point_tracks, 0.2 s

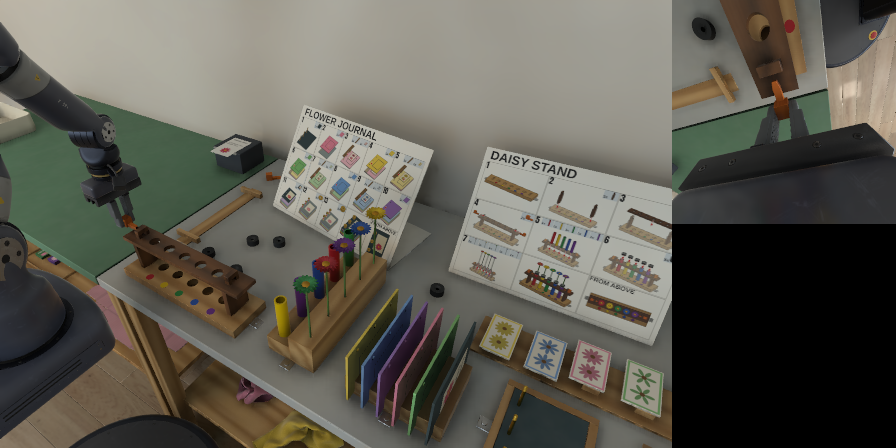R -497 -12 1033, 1 80 60, -54 51 -67, 17. Base. Camera 727, -2 -80 -60
0: (107.4, 173.7, 0.961)
1: (130.3, 214.2, 1.045)
2: (116.8, 222.0, 1.020)
base: (0.000, 0.000, 0.000)

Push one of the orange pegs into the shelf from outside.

0: (107.8, 174.7, 0.962)
1: (129.6, 215.6, 1.044)
2: (118.3, 222.3, 1.024)
